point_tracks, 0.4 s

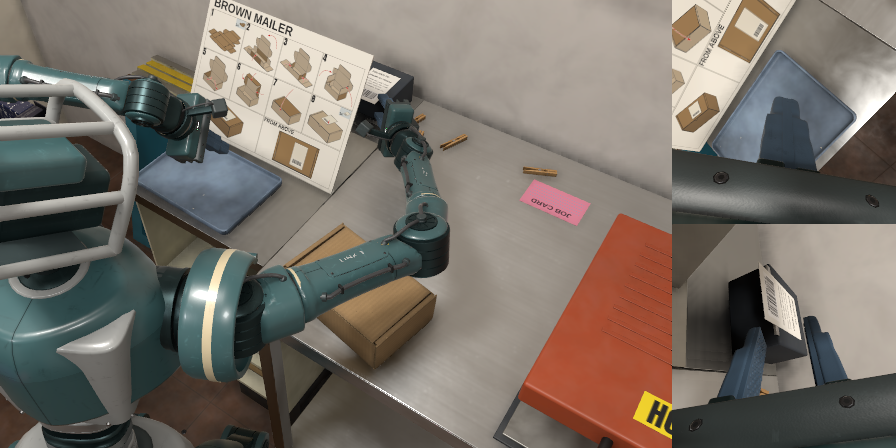R 99 -252 1473, -24 -59 77, 14 -81 -57, 34. L -211 -141 1252, 41 24 88, -13 97 -20, 0. Base. Camera 1041, 0 -66 -75
0: (398.1, 133.5, 1.380)
1: (378.6, 117.5, 1.488)
2: (382.9, 95.1, 1.457)
10: (180.3, 122.4, 1.147)
11: (219.1, 151.5, 1.250)
12: (220.9, 141.2, 1.254)
base: (0.000, 0.000, 0.000)

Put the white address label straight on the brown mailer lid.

0: (392.0, 129.2, 1.419)
1: (373.5, 114.0, 1.527)
2: (377.6, 92.1, 1.496)
10: (180.3, 122.3, 1.147)
11: (219.2, 151.5, 1.251)
12: (221.0, 141.2, 1.255)
